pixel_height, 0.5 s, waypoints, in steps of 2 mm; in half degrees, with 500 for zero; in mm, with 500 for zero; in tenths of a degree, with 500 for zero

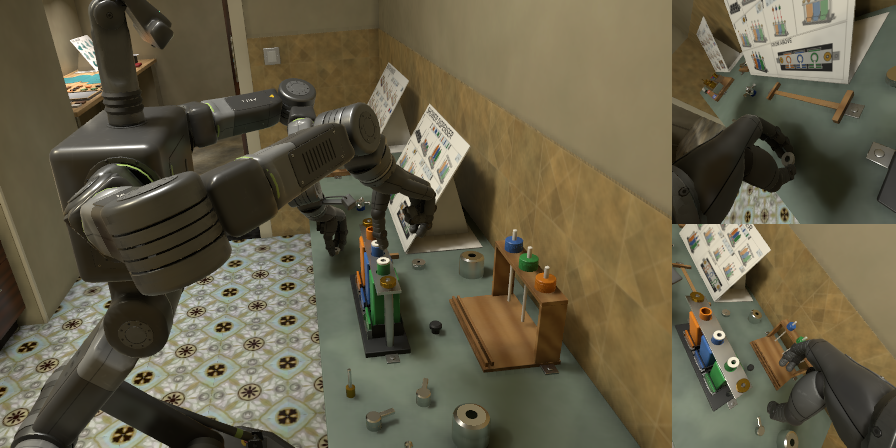R 79 397 773, 0 100 0, 83 0 56, 55, tips 14 11 124, 24 82 125, 6 82 125, -10 40 66, -21 39 60. L -43 624 1163, 0 100 0, -43 0 -90, 15, tips 15 -30 124, 24 -60 126, 6 -60 125, -10 -41 57, -21 -40 52. Base. Camera 1470, -3 43 90, 100 7 0

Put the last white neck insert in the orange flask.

R400233537500500500499t500500500i500500500m500500500r500500500l500500500 L334215468500516500485t501487496i499507498m500506498r499498498l500499499 B500500500
